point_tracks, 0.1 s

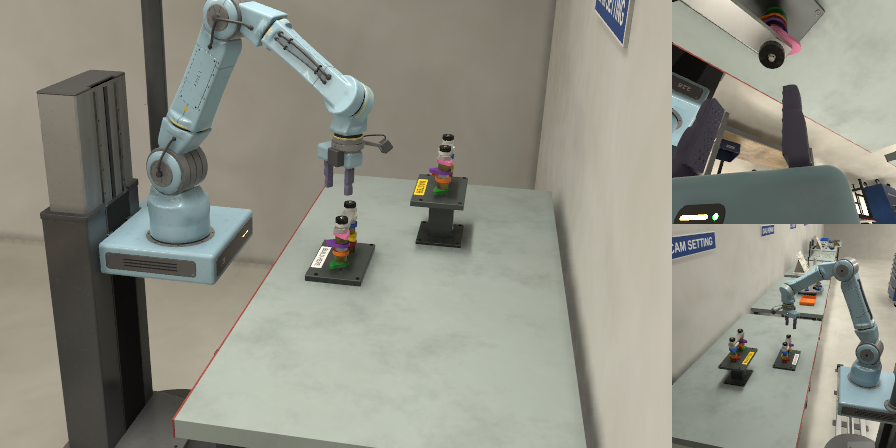R 23 -75 1750, -2 93 37, 64 30 -71, 54. Base. Camera 783, 2 -93 -37
0: (347.2, 133.2, 1.706)
1: (334.5, 183.2, 1.776)
2: (357.1, 192.5, 1.724)
base: (0.000, 0.000, 0.000)

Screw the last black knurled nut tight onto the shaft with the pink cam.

0: (339.0, 123.6, 1.708)
1: (324.2, 172.8, 1.785)
2: (351.7, 183.9, 1.720)
